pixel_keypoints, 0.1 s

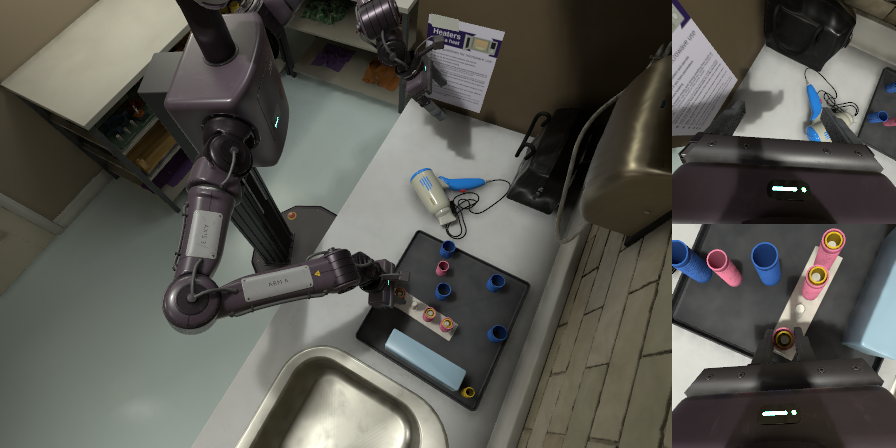R 170 185 970, 60 40 69, -9 90 -43, 28. L 280 -333 979, 72 39 57, -14 89 -42, 110. Base. Camera 1907, -12 -44 -89

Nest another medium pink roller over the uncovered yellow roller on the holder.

R539584500563587502563620498 L576270500 B500500500
